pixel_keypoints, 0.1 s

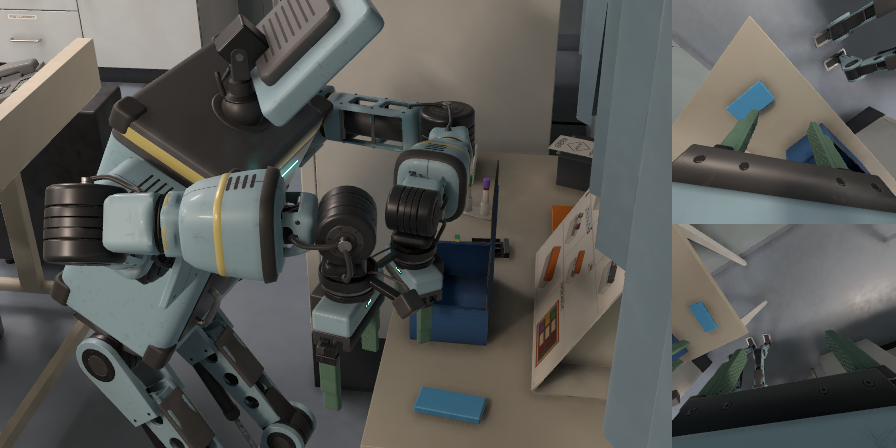R 20 179 1226, 4 86 51, -40 49 -78, 110. L 122 154 1581, 4 84 54, -36 -49 79, 68. Base. Camera 1085, -4 -86 -51

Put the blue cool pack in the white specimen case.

R512595501534669500494763500 L580593502577658503581711499 B500500500
